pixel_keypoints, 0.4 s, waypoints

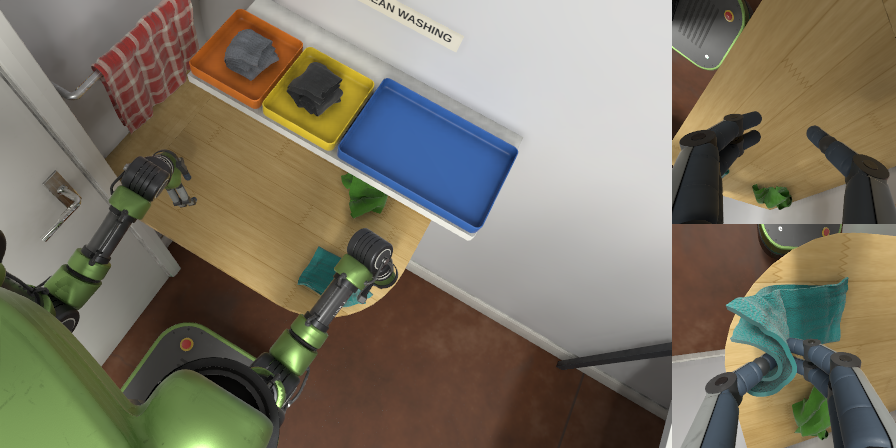R 65 137 1224, -30 20 93, -84 -52 -16, 2, tips 0 -10 144, 12 10 145, -12 9 145. L -385 -93 1232, 12 30 95, -17 -93 32, 50, tips 0 34 145, 12 -33 147, -12 -33 147. Base. Camera 1284, 11 -36 -93

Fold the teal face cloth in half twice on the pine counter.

R518550492516568492511565496t500511495i500493497m500493497 L330417500351427500353463499t500500500i500500500m500501500 B499500500
